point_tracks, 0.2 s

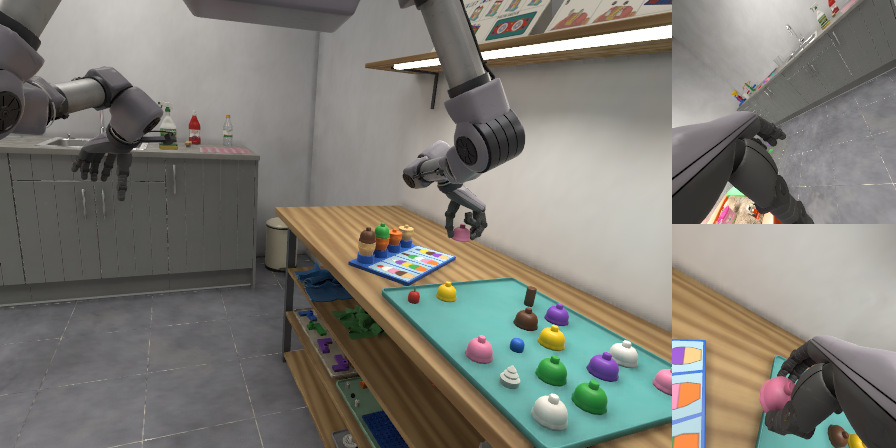R 340 26 1094, -8 96 27, 99 4 13, 41, tips 15 16 124, 23 73 125, 5 71 125, -12 41 60, -27 39 54. L -513 -87 923, -30 90 30, 73 43 -54, 96, tips 15 12 123, 26 -105 124, 5 -106 125, -16 -106 122, -40 -102 103. Base. Camera 1211, 8 -96 -27
0: (468.7, 188.6, 1.062)
1: (450.5, 232.0, 1.090)
2: (472.1, 233.0, 1.098)
3: (0.015, 0.016, 0.124)
4: (0.023, 0.073, 0.125)
5: (0.005, 0.071, 0.125)
6: (-0.012, 0.041, 0.060)
7: (-0.027, 0.039, 0.054)
10: (116.4, 133.5, 0.887)
11: (120.1, 194.7, 0.892)
12: (98.2, 175.5, 0.954)
13: (0.015, 0.012, 0.123)
14: (0.026, -0.105, 0.124)
15: (0.005, -0.106, 0.125)
16: (-0.016, -0.106, 0.122)
17: (-0.040, -0.102, 0.103)
base: (0.000, 0.000, 0.000)

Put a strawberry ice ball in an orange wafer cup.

0: (448.8, 181.4, 1.110)
1: (434.4, 223.3, 1.138)
2: (450.1, 224.0, 1.145)
3: (0.014, 0.022, 0.123)
4: (0.023, 0.070, 0.125)
5: (0.005, 0.068, 0.124)
6: (-0.012, 0.041, 0.059)
10: (116.3, 133.4, 0.887)
11: (120.1, 194.6, 0.892)
12: (98.2, 175.5, 0.954)
